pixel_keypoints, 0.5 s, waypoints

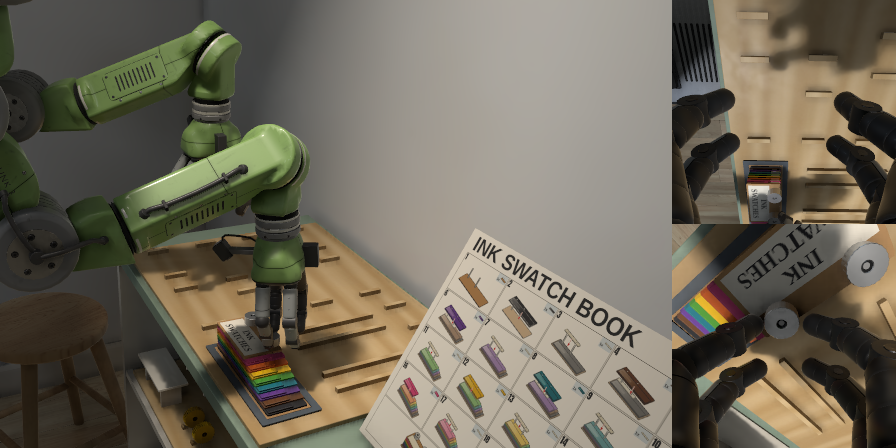R -73 150 1081, 3 93 37, 12 -37 92, 27, tips 19 -22 147, 18 21 146, -18 21 146, -18 -21 146. L -203 -28 1266, -5 92 38, 88 -14 46, 69, tips 18 42 147, 18 -42 147, -18 -42 147, -18 42 147. Base. Camera 1368, 5 -92 -38

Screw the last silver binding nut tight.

R440539507454656525430643504t500500500i500500500m500500500r500500500 L375368500402468501349479499t500500500m500499500r500500500 B500500500
